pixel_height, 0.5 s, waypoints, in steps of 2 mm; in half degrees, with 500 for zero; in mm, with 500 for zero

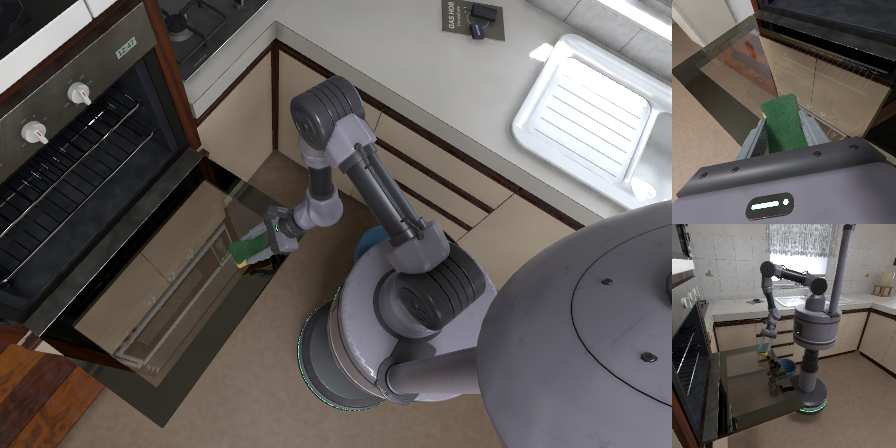R -86 1119 351, -67 72 -20, -29 0 96, 51. Camera 1939, 12 93 36, 99 -13 0

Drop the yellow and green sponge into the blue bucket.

R293230410500537499498
